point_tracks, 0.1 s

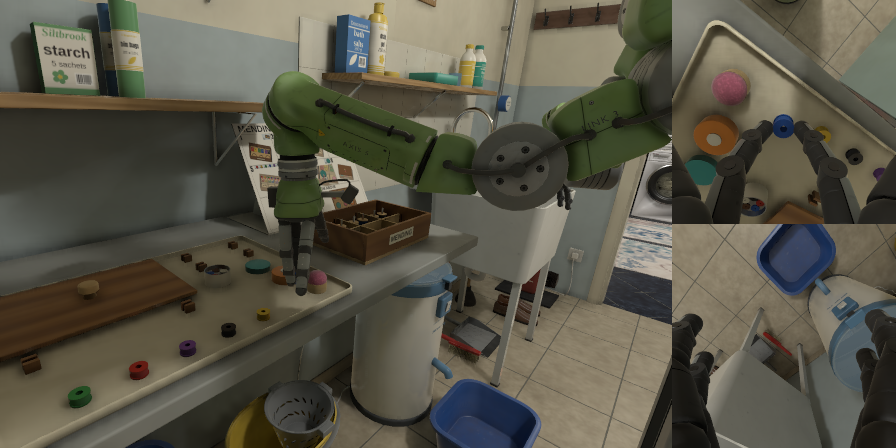R 639 -63 1176, -5 95 30, -100 -2 -9, 126, tips 18 -74 147, 18 74 147, -18 74 147, -18 -74 147. L -52 72 618, 3 96 29, -13 29 -95, 126, tips 18 103 129, 18 -105 127, -18 -17 155, -18 17 156. Base. Camera 331, 5 -95 -31
0: (549.5, 164.0, 1.139)
1: (563.2, 203.3, 1.182)
2: (518.6, 202.0, 1.169)
3: (0.018, -0.074, 0.147)
4: (0.018, 0.074, 0.147)
5: (-0.018, 0.074, 0.147)
6: (-0.018, -0.074, 0.147)
10: (298.7, 195.0, 0.584)
11: (292.7, 287.2, 0.549)
12: (311.5, 251.0, 0.687)
13: (0.018, 0.103, 0.129)
14: (0.018, -0.105, 0.127)
15: (-0.018, -0.017, 0.155)
16: (-0.018, 0.017, 0.156)
base: (0.000, 0.000, 0.000)

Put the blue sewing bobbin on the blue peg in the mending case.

0: (549.6, 164.0, 1.139)
1: (563.2, 203.3, 1.182)
2: (518.6, 201.9, 1.169)
10: (306.9, 169.3, 0.600)
11: (304.1, 257.3, 0.564)
12: (316.7, 227.8, 0.704)
13: (0.018, 0.103, 0.128)
14: (0.018, -0.106, 0.126)
15: (-0.018, -0.016, 0.154)
16: (-0.018, 0.014, 0.155)
